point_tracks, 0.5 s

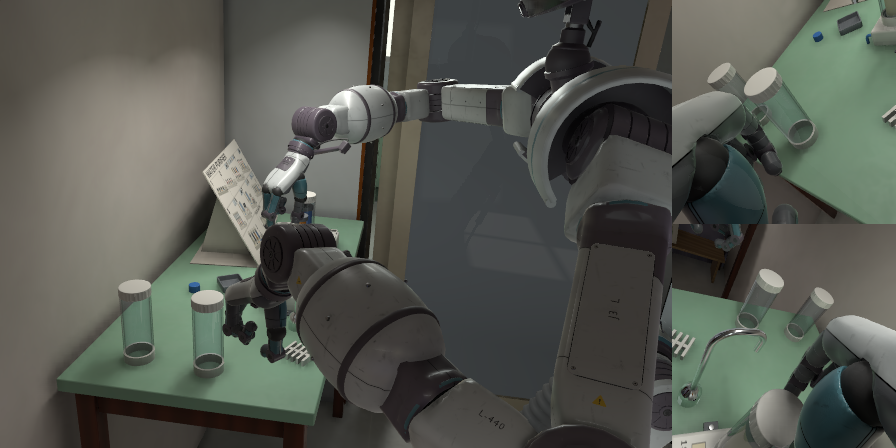R -121 5 1313, -4 94 34, -66 23 -72, 31, tips 20 22 153, 22 94 155, 9 54 88. L -136 211 940, -6 94 35, 74 27 -62, 18, tips 24 -31 133, 25 -86 136, 9 -54 93. Base. Camera 663, 6 -94 -34
0: (283.7, 175.0, 1.273)
1: (291.0, 222.5, 1.332)
2: (275.1, 227.6, 1.295)
3: (0.020, 0.022, 0.153)
4: (0.022, 0.094, 0.155)
5: (0.009, 0.054, 0.088)
10: (254.1, 284.9, 0.898)
11: (261.1, 354.4, 0.928)
12: (246.2, 345.0, 0.951)
13: (0.024, -0.031, 0.133)
14: (0.025, -0.086, 0.136)
15: (0.009, -0.054, 0.093)
base: (0.000, 0.000, 0.000)

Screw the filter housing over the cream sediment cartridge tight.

0: (285.3, 174.6, 1.274)
1: (291.8, 224.7, 1.316)
2: (276.1, 224.7, 1.310)
3: (0.023, 0.052, 0.146)
4: (0.026, 0.065, 0.148)
5: (0.009, 0.054, 0.080)
10: (254.1, 284.8, 0.898)
11: (261.0, 354.4, 0.928)
12: (246.1, 345.0, 0.951)
14: (0.025, -0.085, 0.135)
